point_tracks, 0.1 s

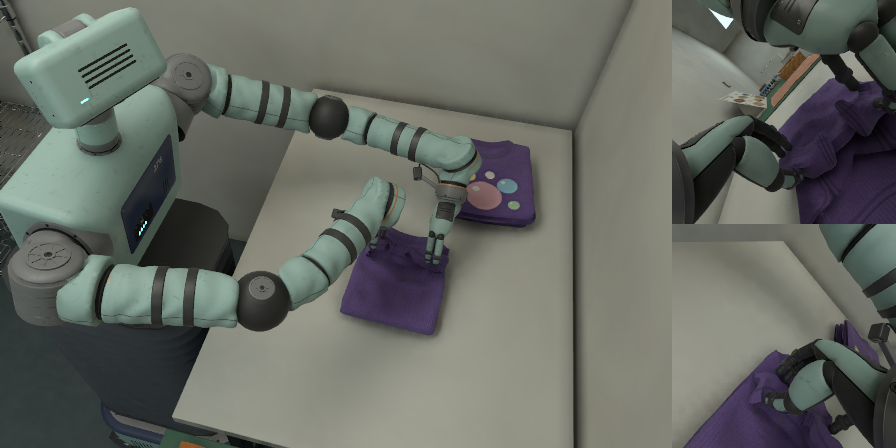R 84 30 1199, -6 75 65, 28 -62 74, 26, tips 13 20 105, 18 59 105, 4 59 105. L 198 61 1176, -7 81 59, 24 -56 79, 27, tips 12 -20 104, 18 -59 105, 3 -59 105. Base. Camera 1018, 0 -62 -79
0: (381.6, 192.4, 1.120)
1: (372.6, 244.6, 1.182)
2: (377.5, 230.7, 1.216)
3: (0.013, 0.020, 0.105)
4: (0.018, 0.059, 0.105)
5: (0.004, 0.059, 0.105)
10: (442.0, 204.4, 1.105)
11: (432.5, 245.8, 1.195)
12: (430.1, 259.4, 1.157)
13: (0.012, -0.020, 0.104)
14: (0.018, -0.059, 0.105)
15: (0.003, -0.059, 0.105)
base: (0.000, 0.000, 0.000)

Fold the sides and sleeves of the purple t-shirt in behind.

0: (380.7, 192.5, 1.105)
1: (372.2, 244.1, 1.172)
2: (378.4, 225.5, 1.210)
3: (0.013, 0.013, 0.105)
4: (0.018, 0.066, 0.105)
5: (0.004, 0.065, 0.105)
10: (442.3, 203.7, 1.089)
11: (433.7, 240.4, 1.188)
12: (430.4, 258.3, 1.147)
13: (0.012, -0.014, 0.104)
14: (0.018, -0.065, 0.105)
15: (0.003, -0.065, 0.105)
